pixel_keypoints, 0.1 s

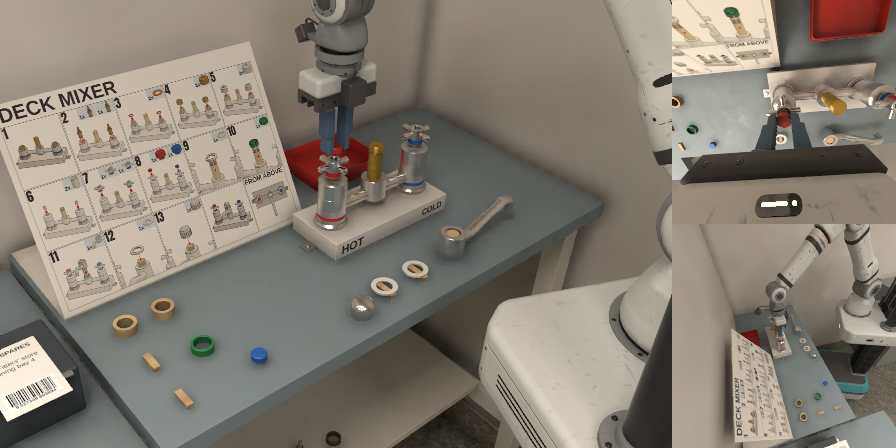R -1 -123 1152, -4 83 56, 76 -34 55, 20. Camera 725, 4 -82 -57

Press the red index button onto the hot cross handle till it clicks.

R501269502490385504505376499
